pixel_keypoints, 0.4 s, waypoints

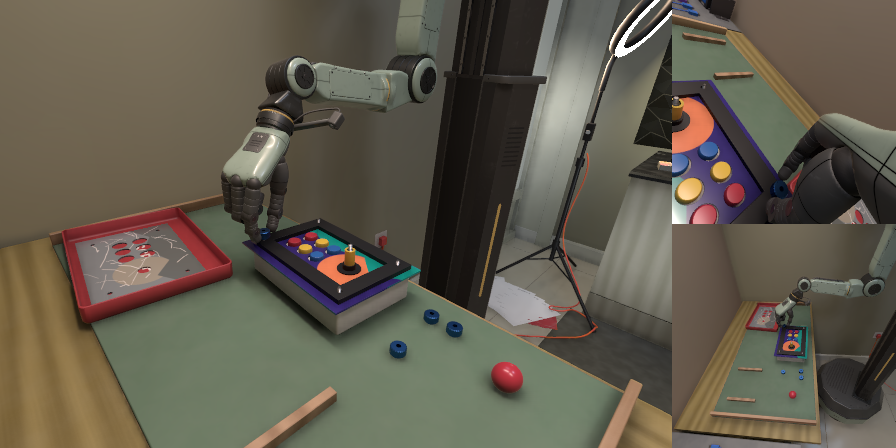R -124 6 640, -3 91 41, -46 36 -82, 13, tips 19 34 148, 21 80 150, 8 52 89, -13 48 79. Base. Camera 1166, 3 -91 -41

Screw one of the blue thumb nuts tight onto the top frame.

R422402501428499500425509502t500500500i500500500m500500500r500500500 B500500500
